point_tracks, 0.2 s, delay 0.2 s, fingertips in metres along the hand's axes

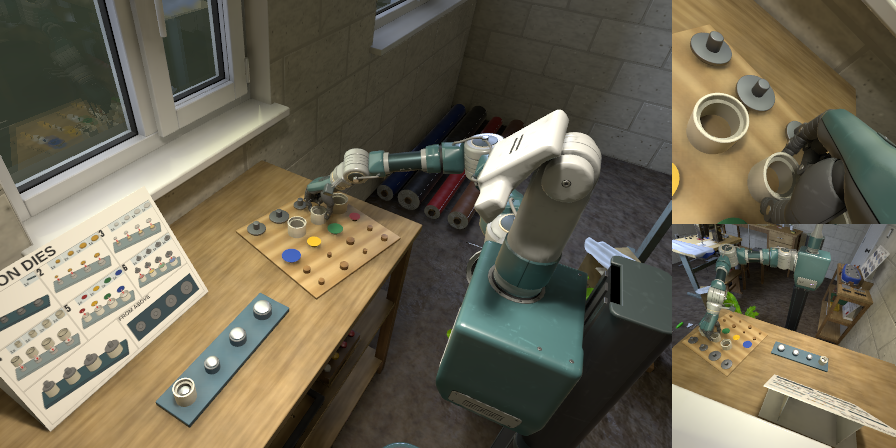R -52 -37 1347, -5 76 65, -83 -39 39, 27, tips 15 17 125, 15 74 125, 7 44 72, -10 40 64, -21 39 58. Base. Camera 889, 6 -76 -65
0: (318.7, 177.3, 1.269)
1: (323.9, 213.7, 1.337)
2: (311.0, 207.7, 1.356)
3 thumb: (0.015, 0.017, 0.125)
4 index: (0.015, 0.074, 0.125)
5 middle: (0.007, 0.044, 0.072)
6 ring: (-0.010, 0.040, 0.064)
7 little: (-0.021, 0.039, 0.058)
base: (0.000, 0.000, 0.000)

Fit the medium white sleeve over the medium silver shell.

0: (318.6, 175.4, 1.263)
1: (321.8, 211.1, 1.335)
2: (313.0, 207.0, 1.347)
3 thumb: (0.016, 0.033, 0.122)
4 index: (0.017, 0.058, 0.122)
5 middle: (0.007, 0.044, 0.068)
6 ring: (-0.010, 0.040, 0.060)
7 little: (-0.021, 0.039, 0.054)
